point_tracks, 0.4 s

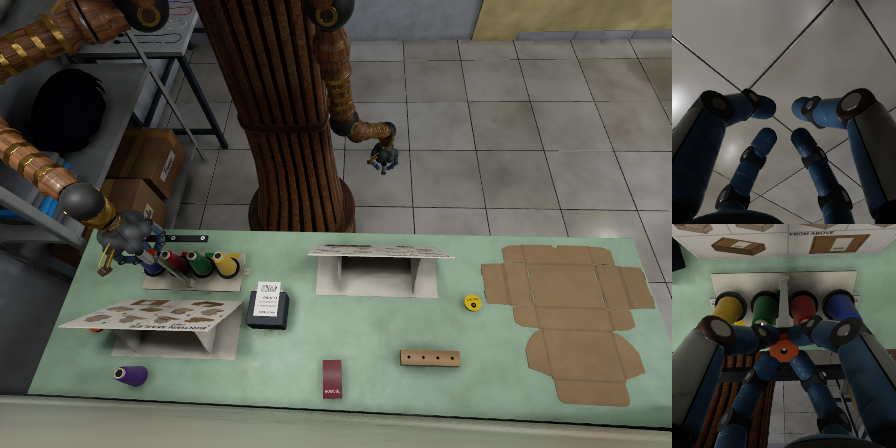R -533 81 1020, 5 46 89, -66 -65 38, 21, tips 0 -20 177, 20 -1 178, 1 21 177, -21 1 178. L 251 -300 1893, 5 46 89, -100 -3 7, 30, tips 0 24 178, 25 0 179, 0 -25 179, -25 0 179. Base. Camera 1975, -5 -46 -89
0: (124.8, 233.1, 0.914)
1: (152.3, 256.3, 1.012)
2: (145.6, 246.4, 1.028)
3: (0.000, -0.020, 0.177)
4: (0.020, -0.001, 0.178)
5: (0.001, 0.021, 0.177)
6: (-0.021, 0.001, 0.178)
10: (383.8, 152.2, 1.787)
11: (377.5, 166.5, 1.895)
12: (386.9, 166.6, 1.892)
13: (0.000, 0.024, 0.178)
14: (0.025, 0.000, 0.179)
15: (0.000, -0.025, 0.179)
16: (-0.025, 0.000, 0.179)
base: (0.000, 0.000, 0.000)

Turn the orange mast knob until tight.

0: (124.7, 233.6, 0.913)
1: (149.4, 255.8, 1.014)
2: (148.6, 247.7, 1.026)
3: (0.000, 0.002, 0.164)
4: (-0.012, 0.000, 0.156)
5: (0.000, -0.011, 0.156)
6: (0.011, 0.000, 0.157)
10: (383.9, 152.2, 1.787)
11: (377.5, 166.5, 1.895)
12: (387.0, 166.6, 1.892)
13: (0.000, 0.025, 0.178)
